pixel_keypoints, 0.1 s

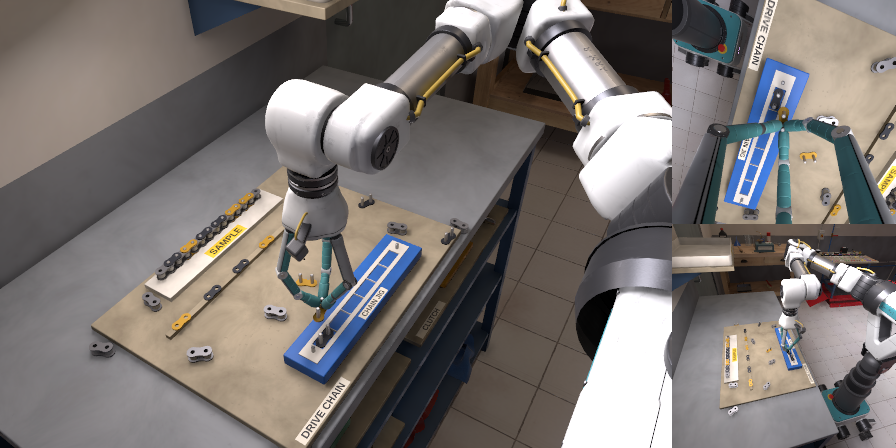R -21 107 817, 3 76 65, -73 -43 53, 2, tips 0 -9 199, 6 3 199, -6 3 199. Base. Camera 694, -3 -76 -65

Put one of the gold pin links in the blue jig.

R497517512503615511496604510t500503499i496498498m505497498 B500500500
